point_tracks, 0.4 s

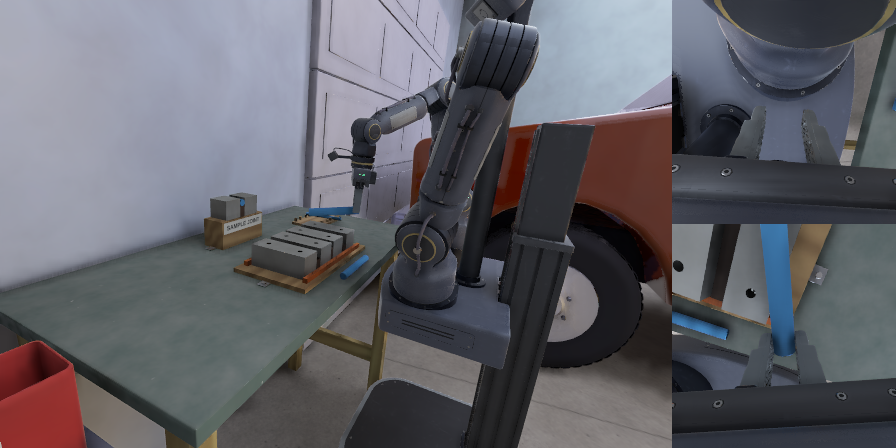R 61 -49 996, -11 96 28, 1 -28 96, 20. L 248 31 826, -13 98 16, -89 -19 41, 34. Base. Camera 1167, 7 -96 -27
0: (360.5, 166.6, 0.963)
1: (355.6, 208.3, 0.977)
2: (355.0, 205.2, 1.016)
10: (443.7, 187.2, 0.806)
11: (424.0, 233.2, 0.837)
12: (446.1, 237.6, 0.815)
base: (0.000, 0.000, 0.000)

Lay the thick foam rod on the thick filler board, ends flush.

0: (349.6, 165.7, 0.913)
1: (343.9, 209.5, 0.928)
2: (347.6, 206.9, 0.963)
